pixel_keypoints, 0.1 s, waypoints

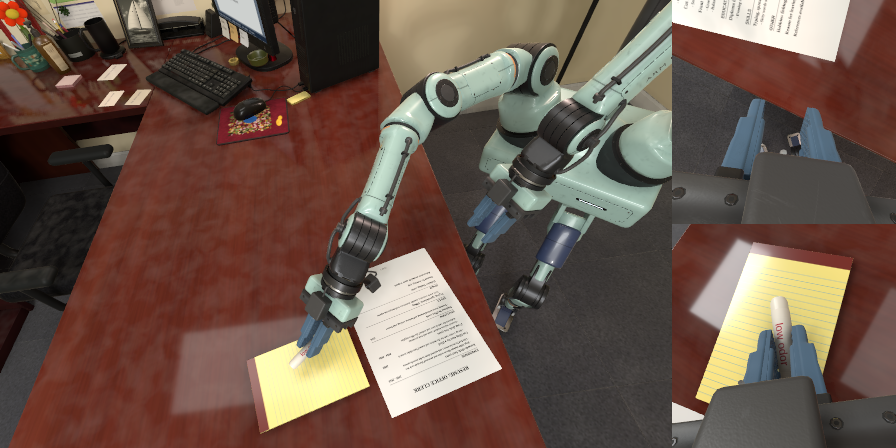R -47 216 592, -40 87 29, -71 -49 51, 15. L 286 9 643, -29 69 66, -38 -72 58, 34. Camera 654, -10 -59 -80

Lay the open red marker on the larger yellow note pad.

R502610488478695498470683484 L686433500636491500654520500
